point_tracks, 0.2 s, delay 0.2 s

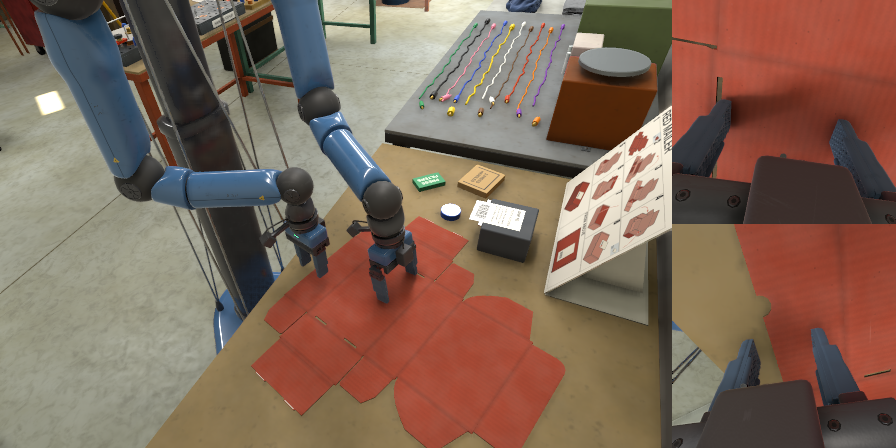R -52 96 986, 14 77 62, 69 38 -62, 50. L 138 131 951, 21 80 56, -69 53 -49, 94. Base. Camera 763, -9 -74 -67
0: (303.2, 224.6, 0.911)
1: (303.0, 257.6, 1.007)
2: (322.6, 270.6, 0.964)
10: (388.8, 240.0, 0.883)
11: (380.3, 296.8, 0.922)
12: (411.3, 266.5, 0.979)
base: (0.000, 0.000, 0.000)

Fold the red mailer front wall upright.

0: (303.9, 225.9, 0.910)
1: (303.9, 258.5, 1.006)
2: (323.5, 271.6, 0.963)
10: (388.6, 241.9, 0.889)
11: (380.0, 298.2, 0.928)
12: (410.9, 268.0, 0.985)
